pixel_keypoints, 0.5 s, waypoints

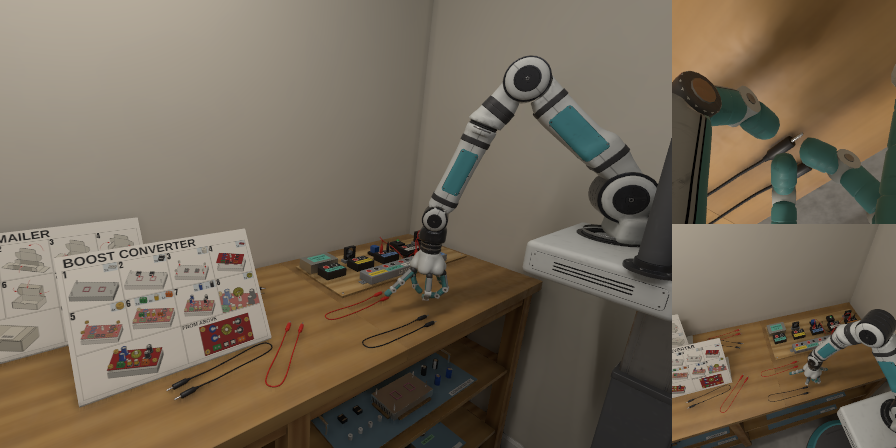R 270 220 1128, -6 95 31, 48 30 -82, 22, tips 0 -19 133, 108 -35 134, 11 15 133, -11 15 133, -112 -36 130. Base. Camera 570, 4 -96 -28

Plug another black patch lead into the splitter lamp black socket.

R590571458579621461592632454t500500500i503499497m500500500r500500500l499499499 B500500500
